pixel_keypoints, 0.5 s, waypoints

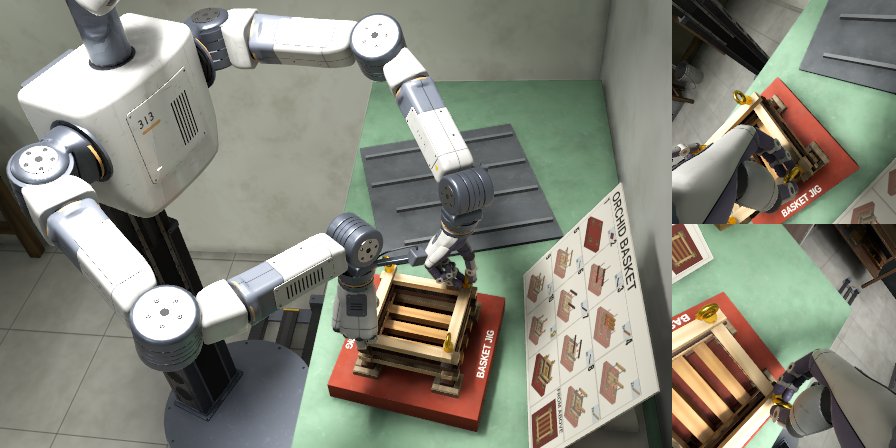R 58 182 1268, 9 29 95, -4 96 -29, 11, tips 15 33 125, 23 59 125, 6 59 125, -10 40 66, -22 39 59. L 242 100 1317, 51 75 42, 76 -17 -63, 11, tips 15 -33 125, 24 -60 126, 6 -59 126, -10 -40 66, -22 -39 59. Base. Camera 1198, -12 -70 -70

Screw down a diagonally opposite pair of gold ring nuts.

R505629507532643496526657502t502519493i499492497m499490495r500500496l501500497 L610490514629578503622574502t501486495i499508498m500505496r500500496l501499497 B500500500
